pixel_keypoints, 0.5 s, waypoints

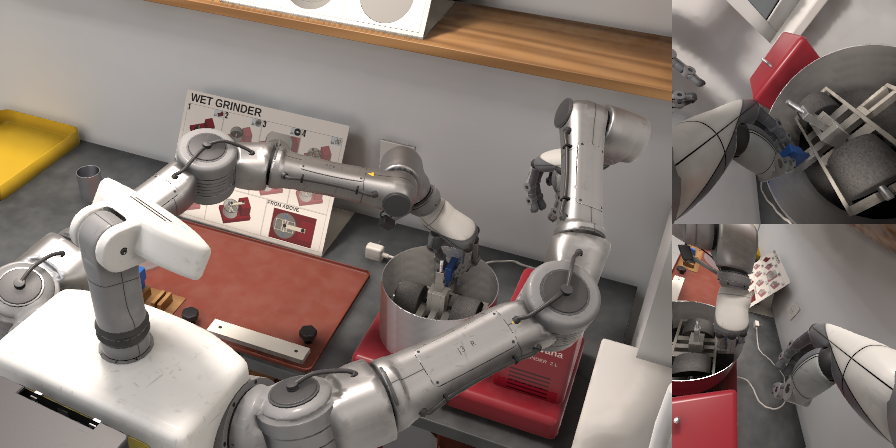R 379 -27 1530, -1 81 59, -51 -51 69, 20, tips 16 33 134, 26 69 135, 7 69 135, -11 43 72. L 224 82 1624, 8 66 75, -91 -26 32, 9, tips 16 -35 134, 26 -60 135, 7 -60 135, -11 -47 60. Base. Camera 1197, 1 -81 -59

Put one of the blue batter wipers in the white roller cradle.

R718391500715484500700468500t501500500i500501500m500500500r500500500 L615514508610572506619576508t502482494i497510496m499509496r500501500
